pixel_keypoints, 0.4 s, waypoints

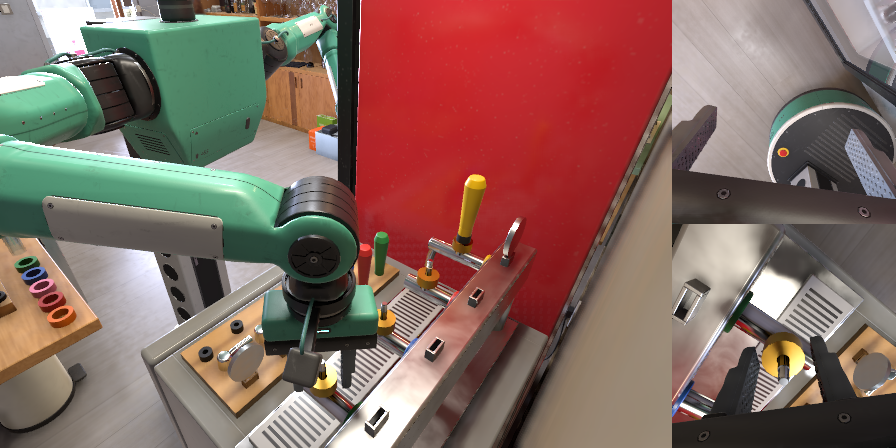R -16 177 431, 0 84 55, -100 5 -7, 44. L 57 -181 1373, 1 84 54, 2 54 -84, 110. Base. Camera 1431, -1 -84 -55

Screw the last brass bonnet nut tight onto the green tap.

R484615502509706531460749468 L515379500 B500500500
